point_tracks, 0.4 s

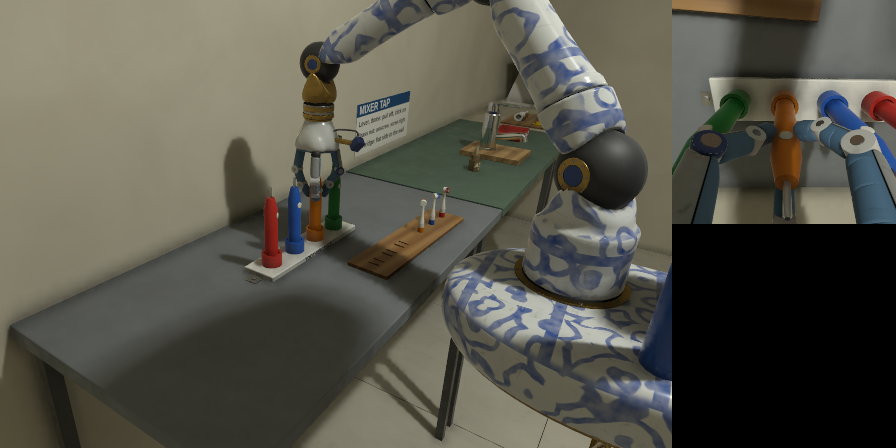R -41 -65 1012, -4 92 40, -88 15 -44, 18, tips 0 -16 145, 17 9 145, -14 9 146. Base. Camera 1274, 4 -91 -41
0: (316.9, 132.6, 0.964)
1: (323.5, 189.7, 1.020)
2: (306.6, 192.0, 1.003)
3: (0.000, -0.016, 0.145)
4: (0.017, 0.009, 0.145)
5: (-0.014, 0.009, 0.146)
base: (0.000, 0.000, 0.000)

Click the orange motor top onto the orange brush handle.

0: (316.7, 137.3, 0.968)
1: (324.0, 193.8, 1.025)
2: (305.8, 196.4, 1.006)
3: (0.000, -0.018, 0.145)
4: (0.018, 0.010, 0.145)
5: (-0.016, 0.010, 0.146)
